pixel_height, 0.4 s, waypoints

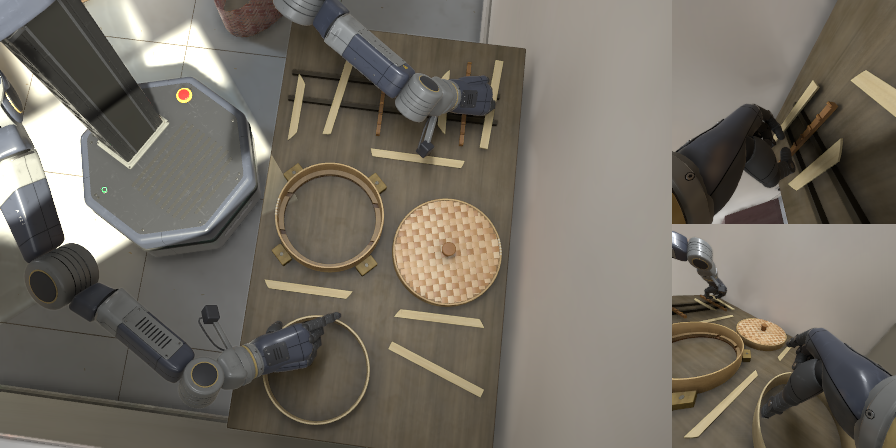R -67 1326 114, 30 86 41, 92 -37 10, 72, tips 15 -12 123, 16 105 124, 6 44 74, -10 40 67, -22 39 60. L 263 1423 588, 6 86 50, -99 0 13, 5, tips 18 -32 106, 18 -62 108, 6 -43 74, -10 -41 66, -22 -39 60. Base. Camera 1463, -1 98 22, 100 1 0

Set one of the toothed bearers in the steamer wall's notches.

R306320136500500500499t500500500i500500500m500500500r500500500l501500500 L466101012500500500501t500501501i500500500m500500501r500500500l500500500 B500500500
